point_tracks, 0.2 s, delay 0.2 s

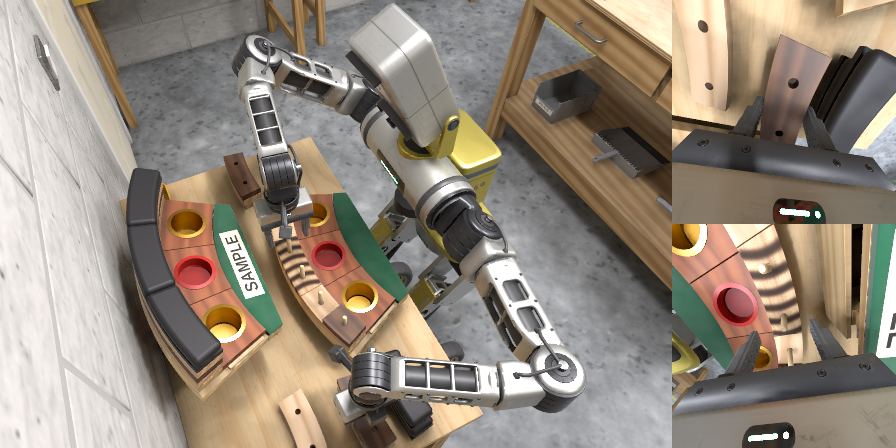R -105 25 1094, 1 58 81, -93 30 -20, 69. L 55 360 960, 0 58 82, 90 -35 25, 54. Base. Camera 1052, 0 -58 -81
0: (281.8, 200.7, 0.996)
1: (306.1, 228.6, 1.103)
2: (267.4, 240.8, 1.085)
10: (367.0, 391.5, 0.862)
11: (380.6, 402.0, 0.969)
12: (346.6, 419.2, 0.951)
base: (0.000, 0.000, 0.000)

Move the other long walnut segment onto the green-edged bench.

0: (283.3, 211.1, 1.025)
1: (306.8, 237.2, 1.132)
2: (269.2, 249.3, 1.114)
10: (366.5, 394.7, 0.873)
11: (377.8, 405.8, 0.979)
12: (348.8, 420.5, 0.963)
